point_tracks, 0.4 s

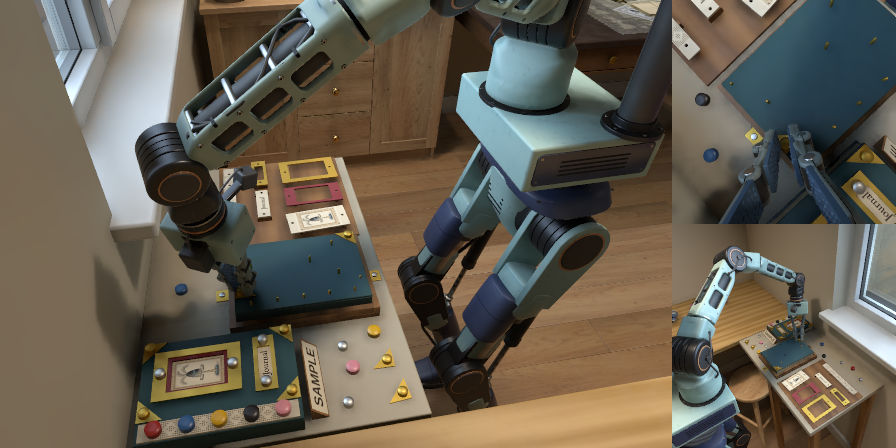R -146 87 780, 10 53 84, 95 21 -24, 13. Base. Camera 632, 0 -76 -65
0: (215.8, 240.1, 0.679)
1: (229.3, 277.6, 0.784)
2: (248.7, 282.6, 0.776)
base: (0.000, 0.000, 0.000)

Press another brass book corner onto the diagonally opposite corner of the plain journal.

0: (218.4, 247.0, 0.691)
1: (235.2, 283.8, 0.795)
2: (247.0, 286.9, 0.790)
